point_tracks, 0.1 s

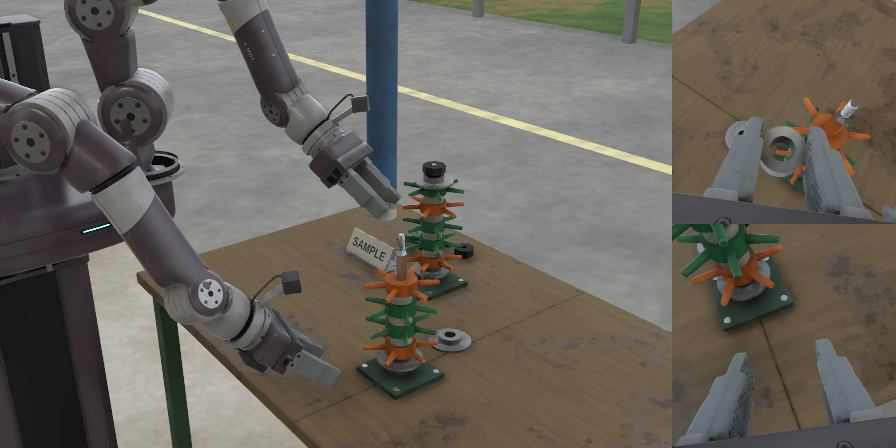R -22 201 1143, 71 48 52, 37 37 -85, 50. L 75 -33 1238, 69 72 -9, -49 37 -79, 34. Base. Camera 731, -2 -91 -40
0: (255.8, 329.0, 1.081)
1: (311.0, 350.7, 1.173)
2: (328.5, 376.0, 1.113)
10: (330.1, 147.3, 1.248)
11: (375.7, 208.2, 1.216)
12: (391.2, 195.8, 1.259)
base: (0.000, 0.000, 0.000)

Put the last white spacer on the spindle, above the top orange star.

10: (341.6, 147.8, 1.207)
11: (389.5, 209.4, 1.180)
12: (396.8, 204.9, 1.194)
